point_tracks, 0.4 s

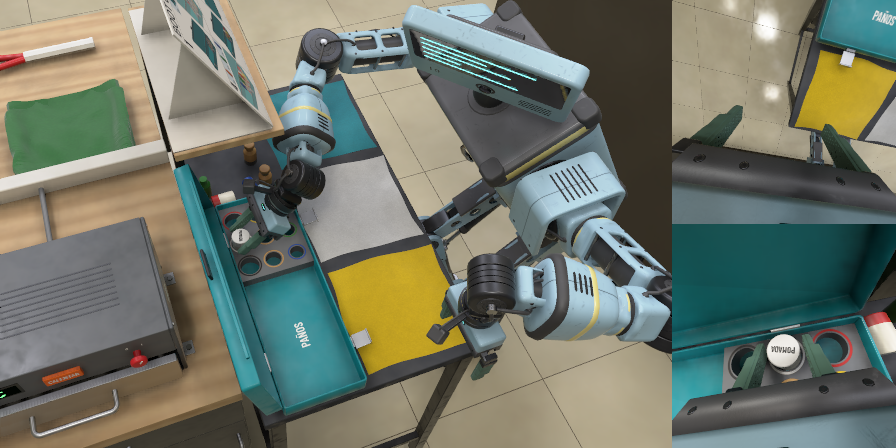R -211 32 1453, -69 60 41, -38 -78 50, 50. L 218 205 1140, -5 56 83, -35 -79 51, 110. Base. Camera 1278, 5 -56 -83
0: (274.6, 204.6, 1.403)
1: (244.0, 250.4, 1.435)
2: (234.4, 225.3, 1.470)
10: (476.6, 310.4, 1.041)
11: (444.7, 309.4, 1.173)
12: (478.4, 375.5, 1.107)
base: (0.000, 0.000, 0.000)

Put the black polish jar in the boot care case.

0: (280.2, 198.4, 1.394)
1: (249.2, 244.7, 1.426)
2: (239.5, 219.6, 1.461)
